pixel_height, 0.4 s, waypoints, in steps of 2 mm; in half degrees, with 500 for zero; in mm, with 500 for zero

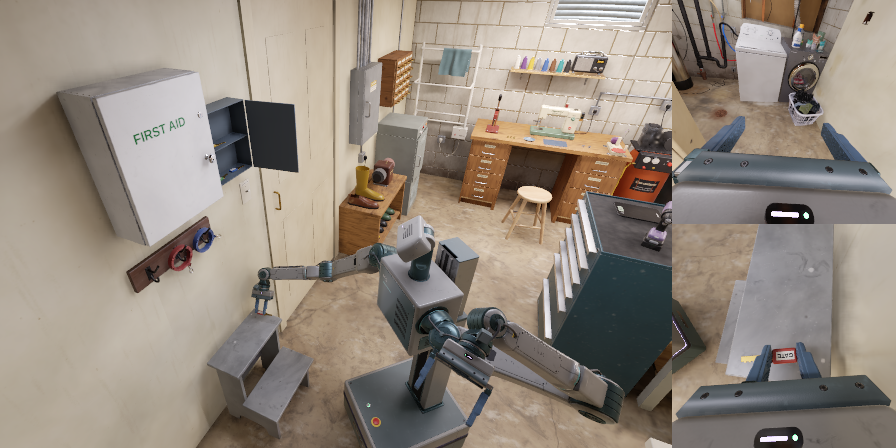R -414 1496 1359, -14 82 -55, -97 0 24, 35. L 233 743 422, -60 38 -70, -79 -11 61, 110. Camera 2051, 0 56 83, 100 0 0

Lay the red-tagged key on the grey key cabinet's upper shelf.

R261305301499500500465 L443400654500500500500
